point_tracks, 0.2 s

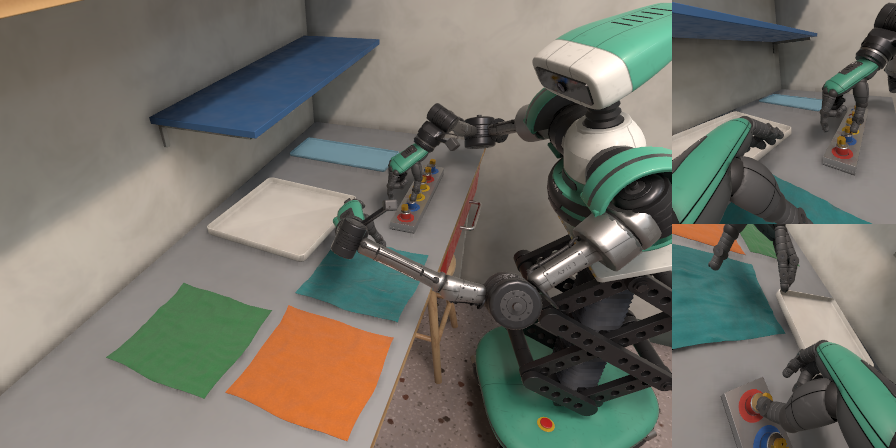R 186 -80 1285, 6 83 56, -97 19 -18, 19, tips 32 29 125, 15 83 125, 6 43 83, -10 39 70, -21 38 60. L 83 1 1141, 47 31 83, 42 75 -51, 96, tips 15 12 123, 21 -106 124, 4 -106 125, -12 -107 122, -28 -104 102. Base. Camera 760, -5 -83 -56
0: (404.6, 153.0, 1.218)
1: (410.4, 192.1, 1.288)
2: (396.9, 194.7, 1.281)
3: (0.032, 0.029, 0.125)
4: (0.015, 0.083, 0.125)
5: (0.006, 0.043, 0.083)
6: (-0.010, 0.039, 0.070)
7: (-0.021, 0.038, 0.060)
10: (347.4, 206.7, 1.042)
11: (381.1, 241.9, 1.111)
12: (358.8, 205.8, 1.171)
13: (0.015, 0.012, 0.123)
14: (0.021, -0.106, 0.124)
15: (0.004, -0.106, 0.125)
16: (-0.012, -0.107, 0.122)
17: (-0.028, -0.104, 0.102)
base: (0.000, 0.000, 0.000)

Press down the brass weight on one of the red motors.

0: (404.6, 153.0, 1.218)
1: (412.8, 191.7, 1.289)
2: (394.5, 195.2, 1.280)
3: (0.069, 0.088, 0.087)
4: (0.024, 0.137, 0.102)
5: (0.003, 0.140, 0.113)
6: (-0.018, 0.117, 0.116)
7: (-0.034, 0.080, 0.104)
